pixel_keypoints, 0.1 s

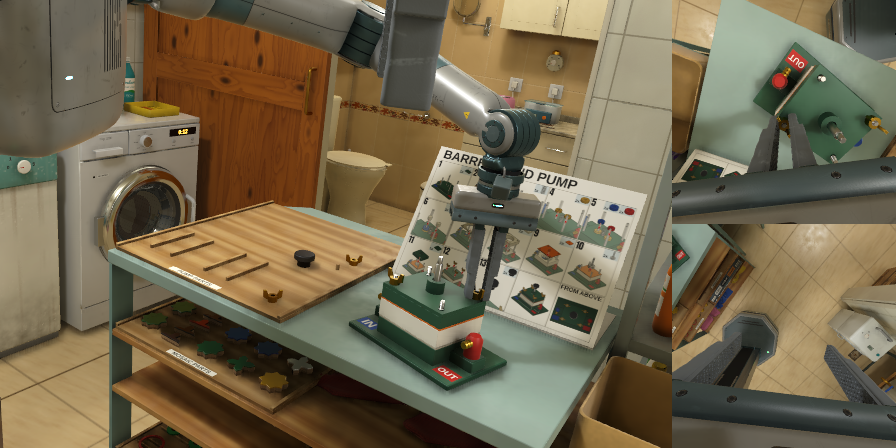R 39 -92 386, -12 94 32, -5 32 -95, 128. L 229 108 1042, -11 94 32, -99 -13 4, 15. Camera 530, 11 -94 -32

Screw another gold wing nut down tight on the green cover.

R597070501 L652493501633594507643601497
